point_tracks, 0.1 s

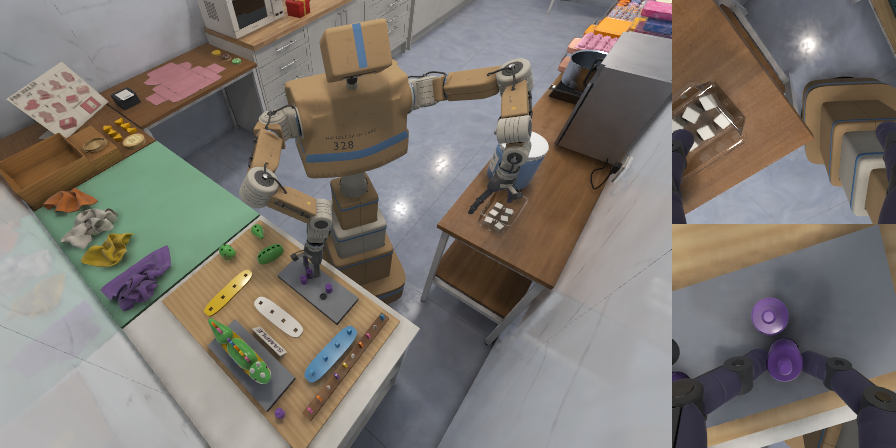R -98 178 1207, -17 71 69, -50 -66 56, 19, tips 0 -18 145, 0 18 146. L 534 -65 1116, 6 61 79, -96 27 -13, 126, tips 0 75 146, 0 -74 147. Base. Camera 1915, -7 -61 -79
0: (312.6, 249.9, 1.125)
1: (311.1, 274.7, 1.196)
2: (306.4, 266.9, 1.218)
3: (0.000, -0.018, 0.145)
4: (0.000, 0.018, 0.146)
10: (502.1, 179.2, 1.021)
11: (471.1, 209.7, 1.107)
12: (509.0, 198.8, 1.126)
13: (0.000, 0.075, 0.146)
14: (0.000, -0.074, 0.147)
base: (0.000, 0.000, 0.000)

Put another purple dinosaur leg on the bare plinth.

0: (312.4, 250.3, 1.127)
1: (310.1, 273.5, 1.203)
2: (307.2, 268.7, 1.217)
3: (0.000, -0.003, 0.140)
4: (0.000, -0.004, 0.136)
10: (502.1, 179.1, 1.021)
11: (471.1, 209.7, 1.107)
12: (509.0, 198.7, 1.125)
